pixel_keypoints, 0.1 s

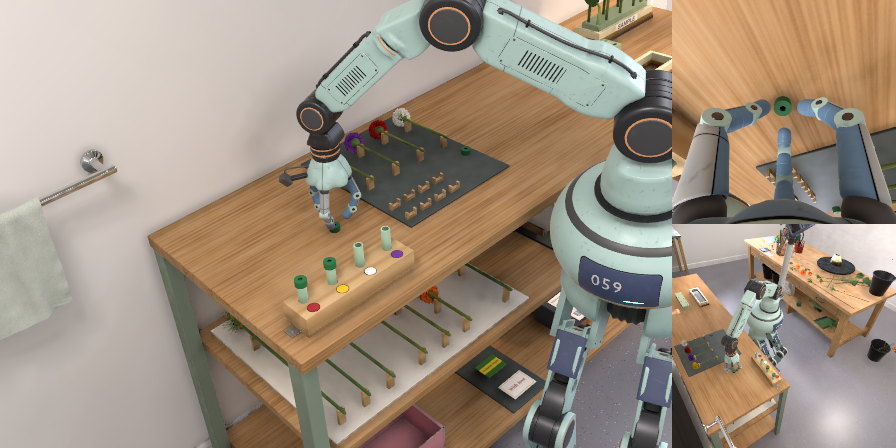R -5 -18 1672, 10 81 58, 25 -59 77, 37, tips 0 -26 146, 23 13 146, -23 14 147. Base. Camera 1001, -10 -80 -59

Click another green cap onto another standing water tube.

R491416500492500498500475501i500500500m499500500 B500500500
